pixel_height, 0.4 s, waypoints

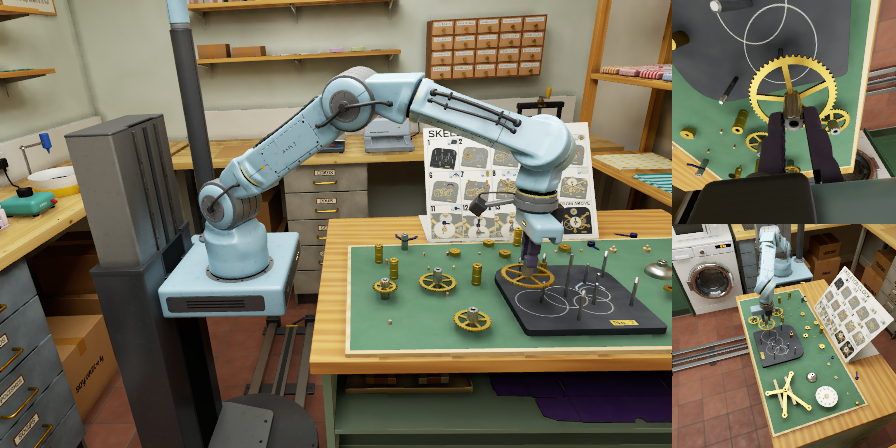R 323 360 701, -1 100 0, -7 0 -100, 17. Base. Camera 482, -2 38 93, 100 5 0

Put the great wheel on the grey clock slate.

R544254117500501500483
